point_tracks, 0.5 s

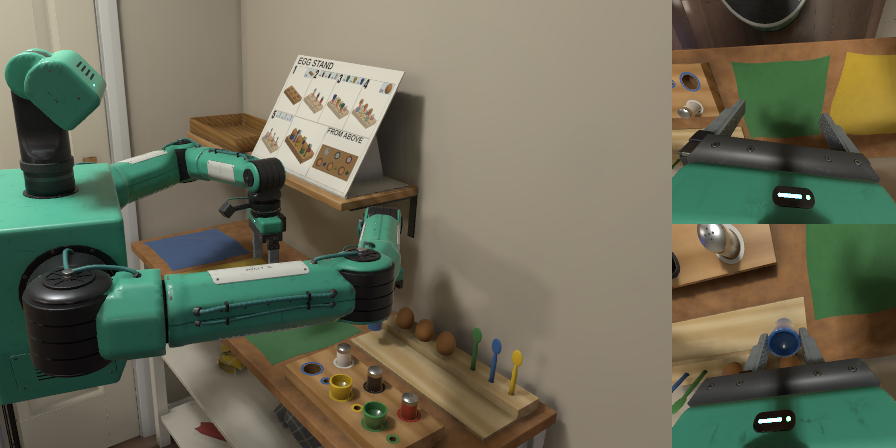R 91 194 1318, -4 94 35, -58 -31 76, 44. L -162 89 1337, -3 94 35, -39 -34 86, 110. Base. Camera 741, 3 -93 -35
0: (378.7, 260.4, 1.276)
1: (384.2, 315.0, 1.294)
2: (366.4, 303.2, 1.342)
10: (263.9, 212.6, 1.294)
11: (256.5, 251.3, 1.392)
12: (272.9, 273.7, 1.281)
base: (0.000, 0.000, 0.000)

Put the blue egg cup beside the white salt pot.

0: (361.5, 248.4, 1.196)
1: (366.7, 306.1, 1.217)
2: (350.3, 295.2, 1.260)
10: (263.9, 212.7, 1.294)
11: (256.5, 251.3, 1.392)
12: (272.9, 273.8, 1.280)
